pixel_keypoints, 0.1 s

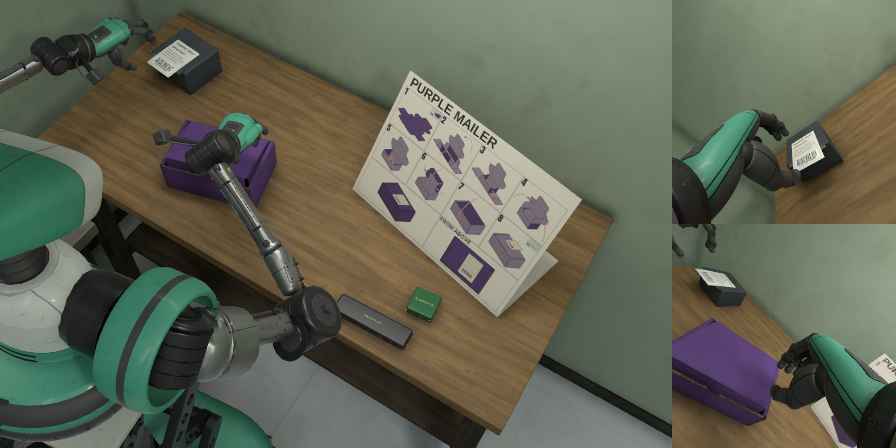R -195 -153 1458, 4 34 94, 28 -91 32, 27, tips 15 24 125, 21 66 126, 4 66 125, -12 66 122, -28 90 109. L -437 -384 1621, 34 15 93, -56 82 7, 56, tips 15 -11 124, 23 -82 125, 6 -82 125, -10 -40 66, -21 -39 60. Base. Camera 2103, 0 -54 -84

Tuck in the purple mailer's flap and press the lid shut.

R390342500399397501405371500t500504500i500499500m500499500r500499500 L272211500297262500313224500t500500500i500500500m500500500r500500500l501500500 B500500500
